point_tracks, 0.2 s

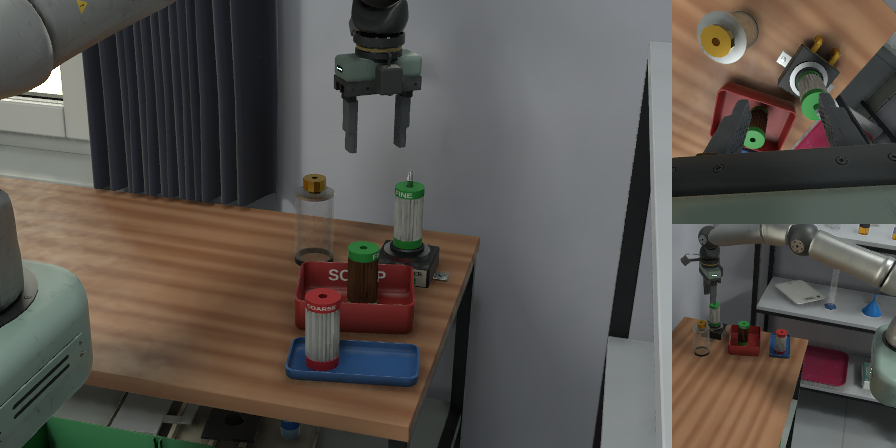R 55 -116 1380, -2 92 39, 92 -13 36, 64. Base. Camera 1336, 2 -92 -40
0: (377.6, 54.5, 1.332)
1: (347.0, 142.6, 1.365)
2: (401.6, 136.3, 1.394)
base: (0.000, 0.000, 0.000)

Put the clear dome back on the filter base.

0: (359.5, 55.1, 1.340)
1: (336.9, 146.3, 1.359)
2: (376.7, 133.2, 1.415)
